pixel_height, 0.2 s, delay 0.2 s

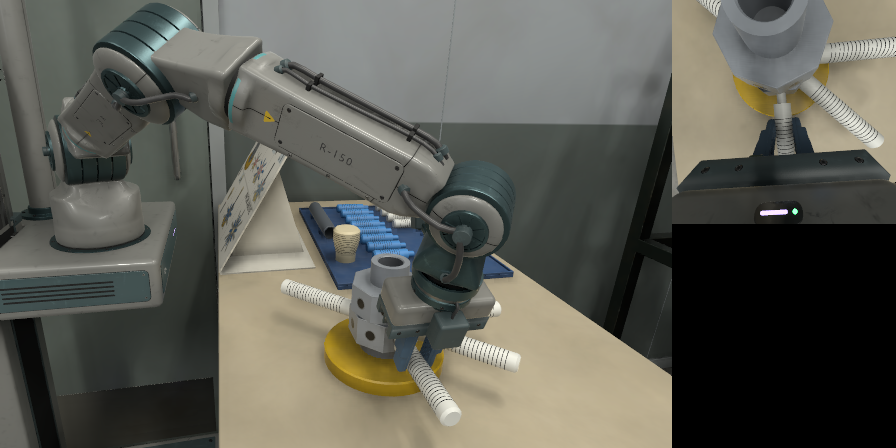R 107 325 457, -8 94 32, 97 0 24, 22. Base. Camera 391, 1 33 94, 100 -4 0

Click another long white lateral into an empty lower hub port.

R410351065500500500478 B500500500
